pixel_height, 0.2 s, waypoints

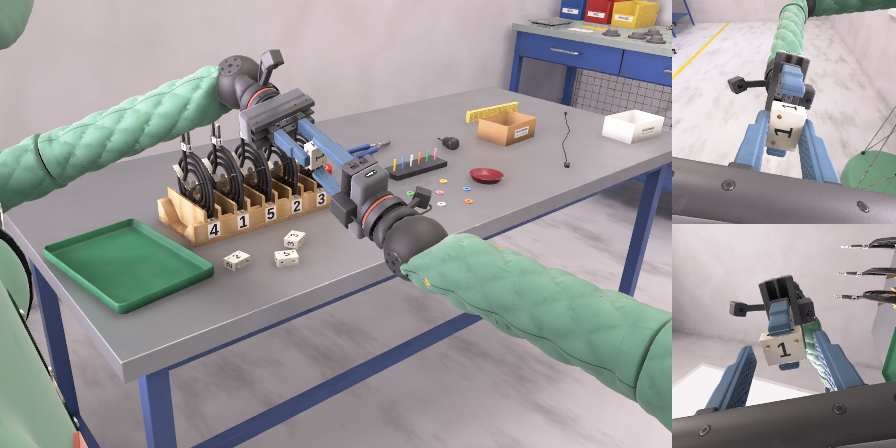R -13 327 900, -61 -32 72, -1 92 40, 58. L -26 321 915, 62 31 -72, -79 24 -57, 29. Camera 590, 1 43 90, 100 -2 0

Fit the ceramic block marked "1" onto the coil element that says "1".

R315153268500500500500 L313151270500500500471
